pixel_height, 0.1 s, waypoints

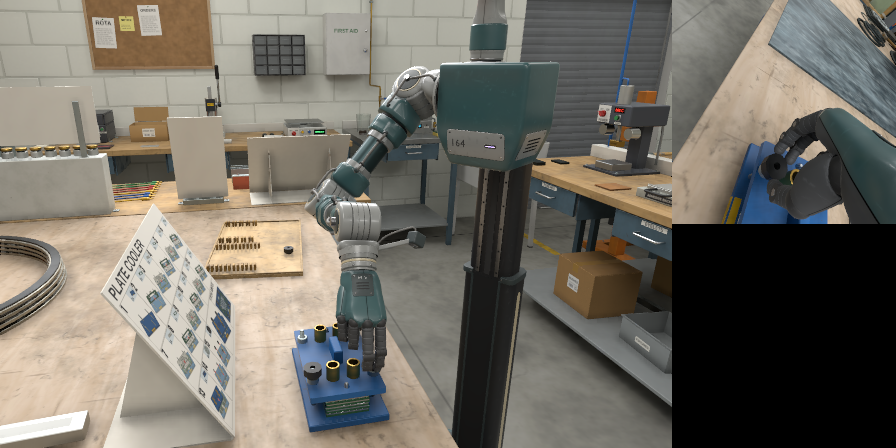R 54 454 672, -1 100 0, 5 0 -100, 26, tips 15 29 124, 24 72 125, 6 69 125, -10 40 60, -22 40 54. Base. Camera 545, 0 32 95, 100 0 0

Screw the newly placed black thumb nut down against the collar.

R369354092500423500499t500500499i500497500m500500500r500500501l500500500 B500500500
